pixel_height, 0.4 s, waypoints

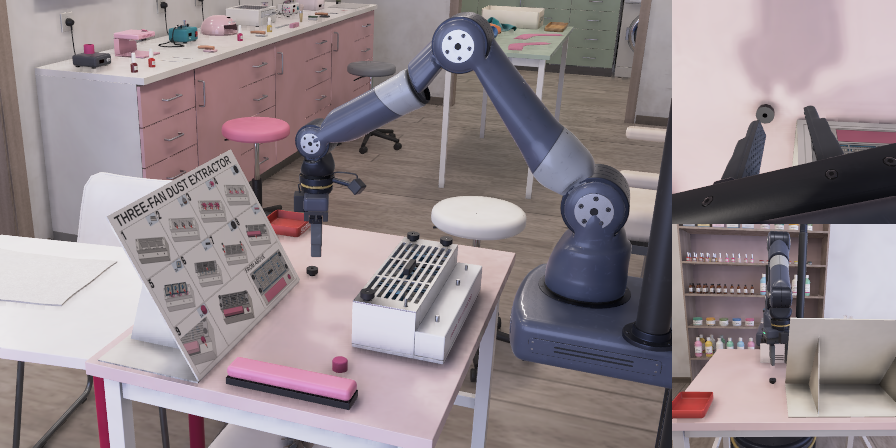R -29 640 1563, 0 100 0, -1 0 -100, 42. Base. Camera 718, 1 35 94, 100 -2 0

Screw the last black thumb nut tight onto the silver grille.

R311251051501475500500 B500500500
